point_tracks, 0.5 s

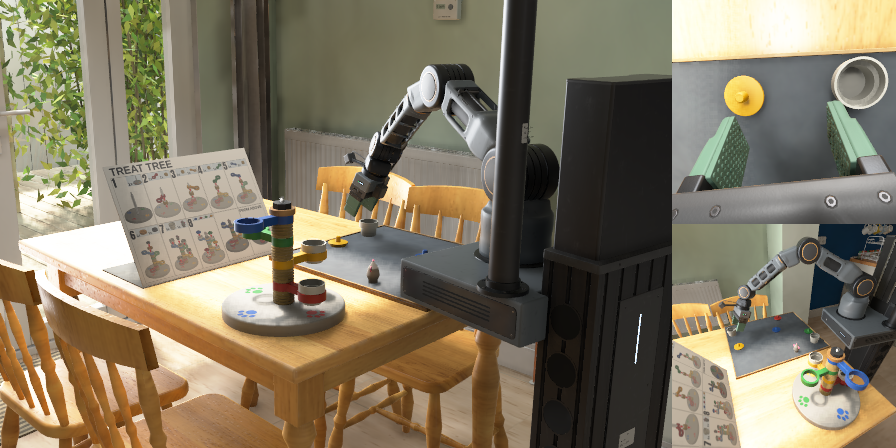R 65 -47 2068, -34 81 48, 61 -19 77, 69. Base. Camera 592, 0 -97 -25
0: (375.0, 168.6, 2.011)
1: (349.2, 208.8, 2.034)
2: (368.2, 203.0, 2.102)
base: (0.000, 0.000, 0.000)

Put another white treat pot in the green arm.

0: (381.1, 173.4, 2.093)
1: (355.7, 211.1, 2.122)
2: (375.3, 205.5, 2.187)
